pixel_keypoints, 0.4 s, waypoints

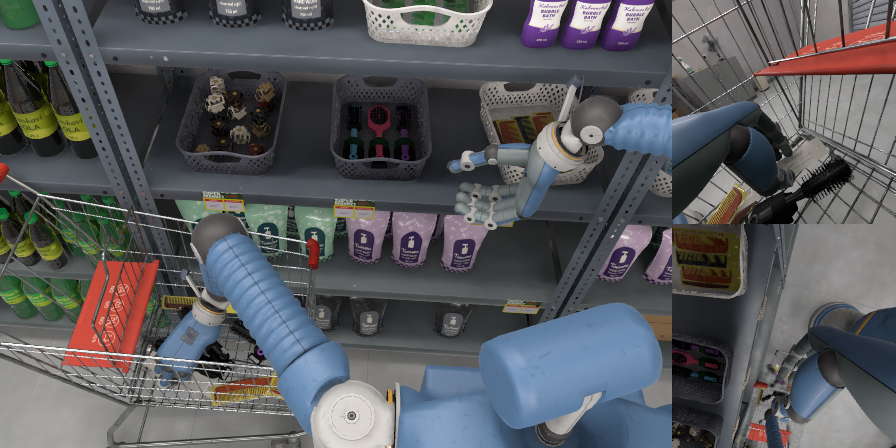R 265 -92 1273, -84 -1 54, 39 69 61, 44, tips 27 40 198, 37 109 199, 7 110 200, -22 111 194. L -444 404 1719, -21 61 76, 48 -61 63, 28, tips 26 -47 198, 41 -98 199, 11 -105 201, -19 -68 91. Camera 2133, 0 -62 -78

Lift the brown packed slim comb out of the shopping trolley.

R684429500622413499630451502t500500500i500500500m500500500 L349678490346696489338710494t500492498i500500499m500506498r500500500
